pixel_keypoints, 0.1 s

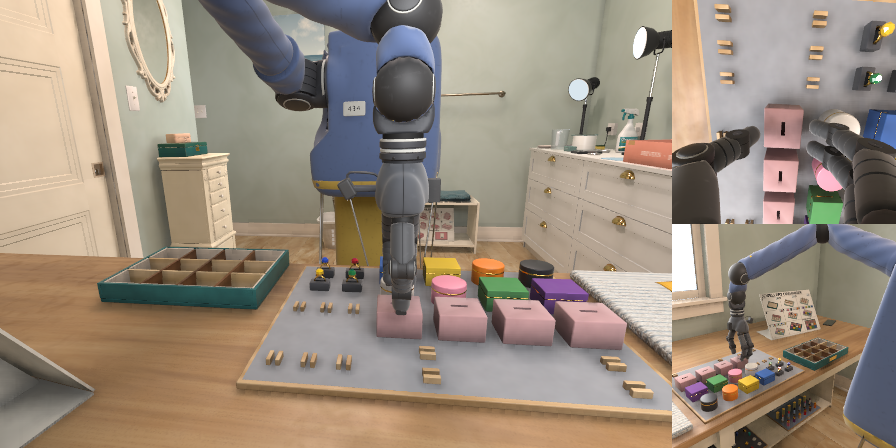R 92 87 523, 3 97 26, 14 -26 96, 62, tips 0 -43 176, 15 42 178, -15 42 178. Base. Camera 1059, -2 -97 -26

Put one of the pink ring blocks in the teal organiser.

R563484507563625502561585510t500500500i500500500m500500500 B500500500
